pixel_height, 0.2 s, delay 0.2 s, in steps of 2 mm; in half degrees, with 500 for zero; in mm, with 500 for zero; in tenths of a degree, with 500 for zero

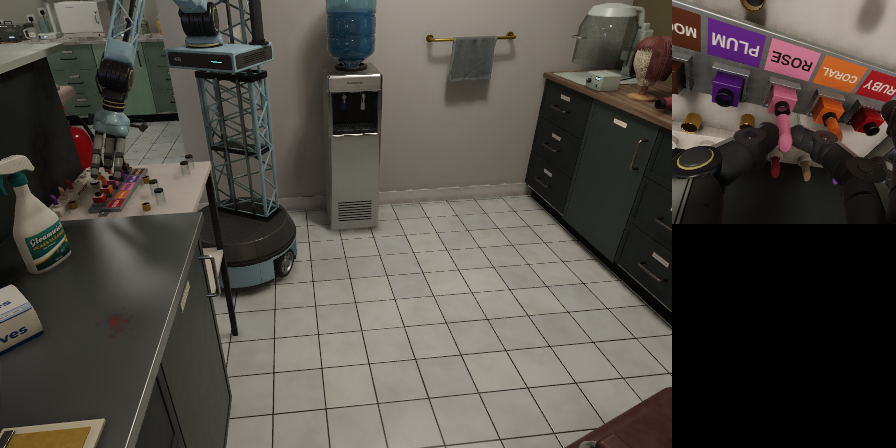R -735 534 1333, -27 95 -17, 36 -7 -93, 5, tips 0 -15 175, 30 96 176, 0 14 177, -30 100 175. Base. Camera 1486, -1 50 87, 100 2 0

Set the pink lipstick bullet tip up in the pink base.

R107165474499500497495t500527486i500498500m500459475r500498501
